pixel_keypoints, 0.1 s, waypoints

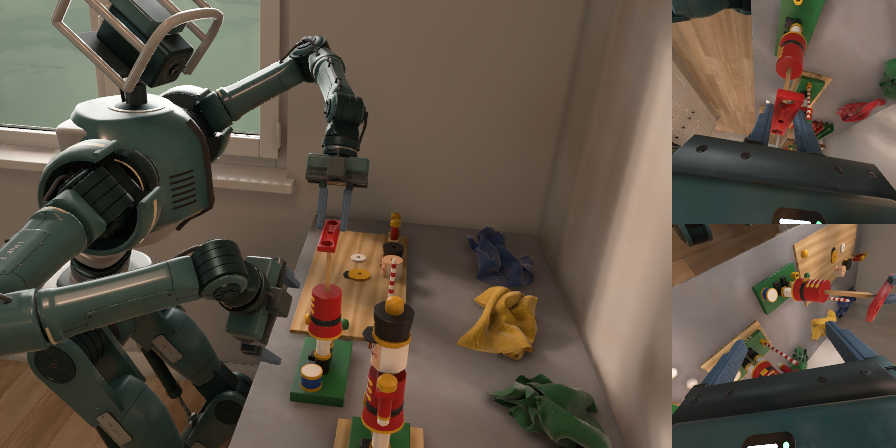R -82 146 933, 29 43 85, 21 -90 38, 110. L -7 -1 1104, -11 99 -10, 99 10 -8, 29. Base. Camera 1501, 5 -91 -41

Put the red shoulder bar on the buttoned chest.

R414601501435704500456583501 L501428512506525513483522513 B501500500
